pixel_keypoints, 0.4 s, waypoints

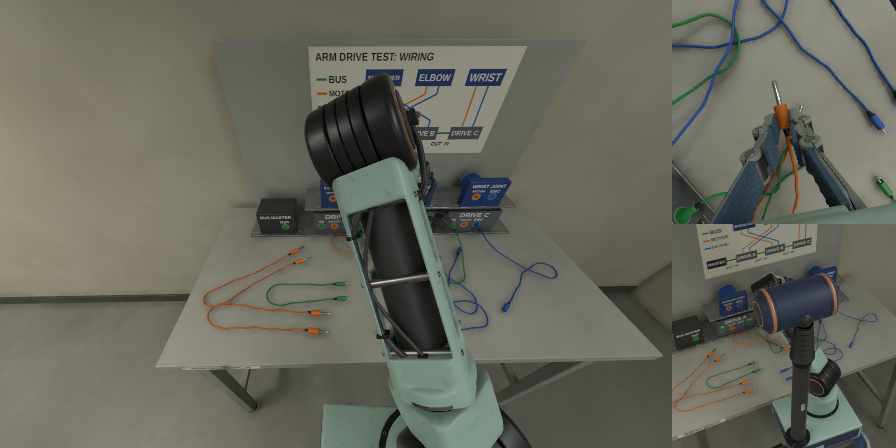R 229 111 713, 17 81 57, -35 59 -73, 15. Base. Camera 663, 0 -74 -67

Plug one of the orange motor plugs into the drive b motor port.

R579492521572530533576536550 B500500500
